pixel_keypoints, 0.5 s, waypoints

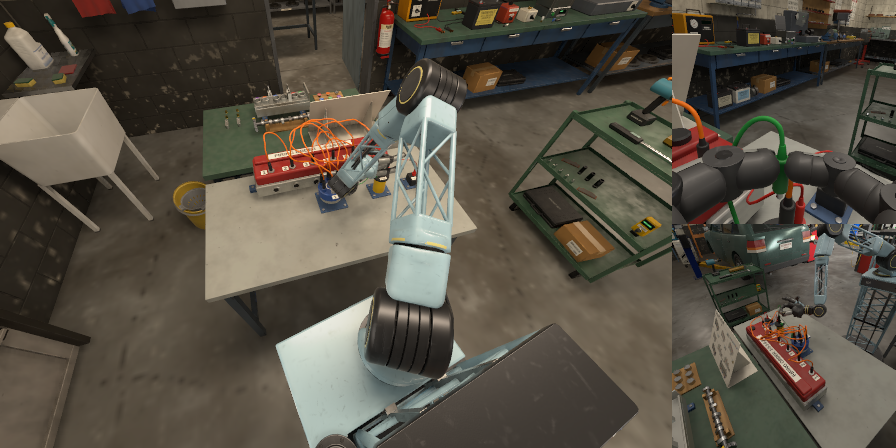R 196 -308 1131, 63 -57 53, 78 50 -38, 2, tips 0 -15 156, 30 94 176, 0 10 159, -30 101 174. Base. Camera 979, 0 -59 -81

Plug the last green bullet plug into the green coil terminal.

R525431565540410554542411558t500518489i500501500m500470478r500500500 B500500500
